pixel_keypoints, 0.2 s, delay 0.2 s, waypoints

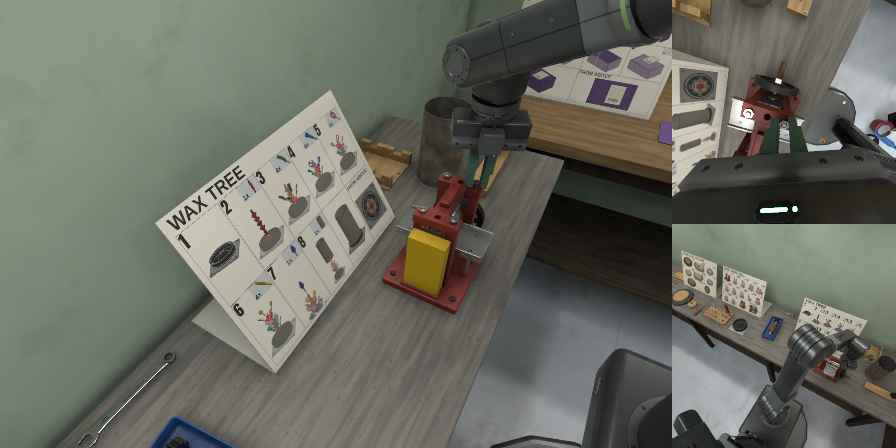R 240 -77 705, 5 72 69, 99 7 -15, 13. Camera 626, -5 -72 -69

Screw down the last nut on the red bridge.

R654338498631429501647433497
